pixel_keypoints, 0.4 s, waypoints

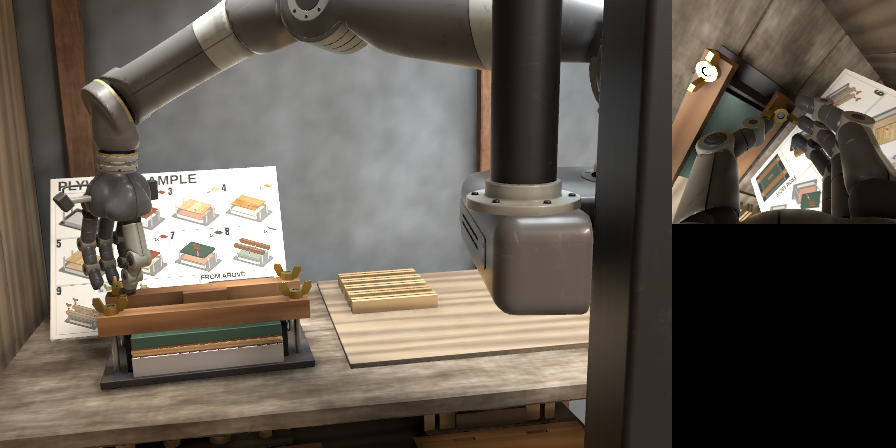R -346 84 1138, -6 96 28, -69 -24 68, 30, tips 0 -25 175, 30 23 178, 0 29 179, -30 23 178. Base. Camera 1265, -3 -98 -21

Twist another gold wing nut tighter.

R280471493282584496283574490t500506499i500496499m500493498r500497499 B500500500
